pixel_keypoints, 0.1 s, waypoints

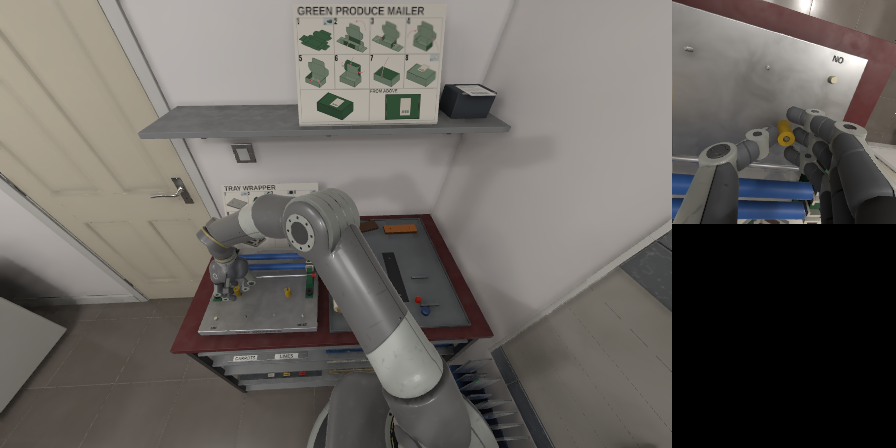R -356 234 808, -10 73 68, -97 6 -22, 17, tips 0 -19 175, 30 12 176, 0 21 179, -30 11 176. Base. Camera 816, 0 -72 -69

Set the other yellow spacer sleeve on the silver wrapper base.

R395568508406596505399597508t500506497i500501500m500486495r500501500 B500500500
